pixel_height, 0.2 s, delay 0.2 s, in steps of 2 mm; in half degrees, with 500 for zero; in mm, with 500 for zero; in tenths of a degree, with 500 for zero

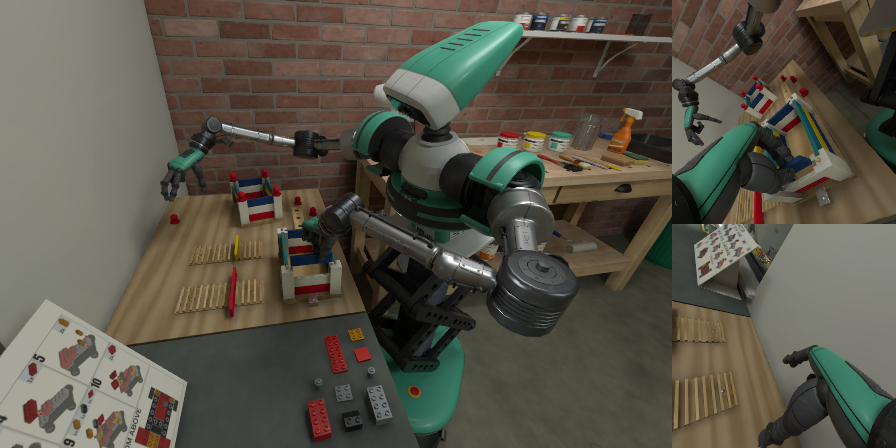R -444 433 875, -10 98 -14, -53 -17 -83, 96, tips 15 -12 123, 23 103 125, 6 106 125, -10 40 66, -21 39 60. L -23 480 646, -17 98 4, 30 9 -95, 3, tips 15 -36 125, 24 -53 126, 6 -56 126, -10 -43 56, -22 -42 51. Base. Camera 1385, 2 52 86, 100 -3 0

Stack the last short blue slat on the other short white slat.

R186192476t500501500i500502499m500500499r500500500l500500500 L320254450499498501497t505483494i497513494m500506497r500501500l500500500 B500500500
